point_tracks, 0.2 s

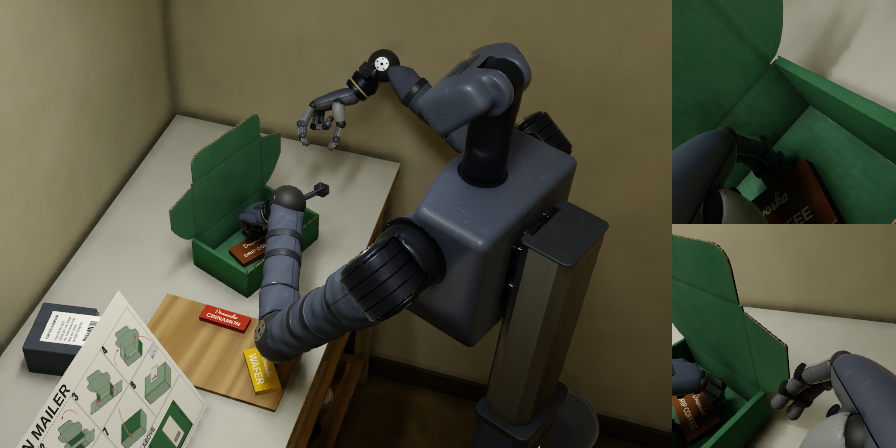R -38 -183 2125, -21 98 6, -96 -22 18, 42, tips 15 18 124, 24 75 126, 6 76 126, -10 41 66, -21 40 59. L -156 37 2110, -4 73 68, 60 56 -57, 53, tips 16 -13 124, 24 -82 125, 6 -82 125, -10 -43 56, -22 -42 51. Base. Camera 1486, 4 -73 -68
0: (329.2, 88.2, 2.118)
1: (331.3, 144.0, 2.120)
2: (304.7, 138.4, 2.131)
3: (0.015, 0.018, 0.124)
4: (0.024, 0.075, 0.126)
5: (0.006, 0.076, 0.126)
6: (-0.010, 0.041, 0.066)
7: (-0.021, 0.040, 0.059)
10: (264.2, 198.9, 2.029)
11: (274.0, 249.1, 2.089)
12: (255.5, 230.3, 2.131)
13: (0.016, -0.013, 0.124)
14: (0.024, -0.082, 0.125)
15: (0.006, -0.082, 0.125)
16: (-0.010, -0.043, 0.056)
17: (-0.022, -0.042, 0.051)
base: (0.000, 0.000, 0.000)

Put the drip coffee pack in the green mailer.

0: (329.1, 88.3, 2.118)
1: (331.4, 144.0, 2.120)
2: (304.6, 138.4, 2.131)
4: (0.024, 0.076, 0.126)
6: (-0.010, 0.041, 0.065)
10: (264.1, 199.1, 2.028)
11: (274.3, 249.6, 2.088)
12: (255.0, 229.9, 2.131)
13: (0.016, -0.011, 0.124)
14: (0.024, -0.084, 0.125)
15: (0.006, -0.084, 0.125)
16: (-0.011, -0.042, 0.056)
17: (-0.021, -0.041, 0.052)
